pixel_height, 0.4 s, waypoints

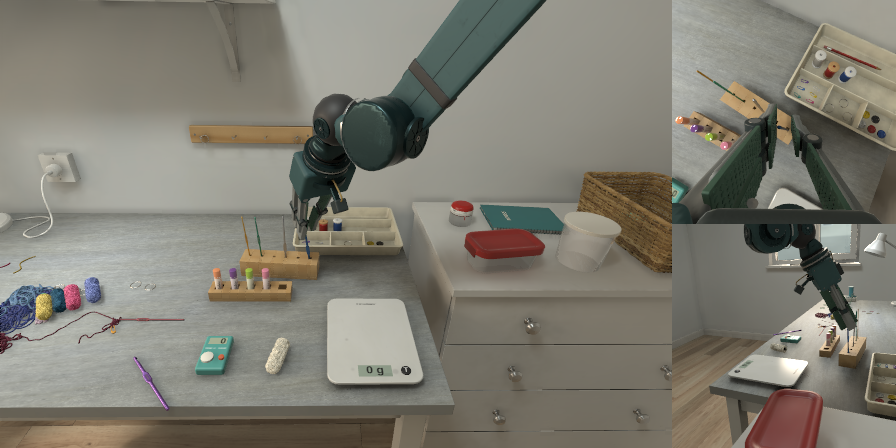R -63 410 752, -22 88 42, 88 0 47, 22. Camera 560, 1 48 88, 100 -1 0

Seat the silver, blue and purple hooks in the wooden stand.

R310226137499500500500
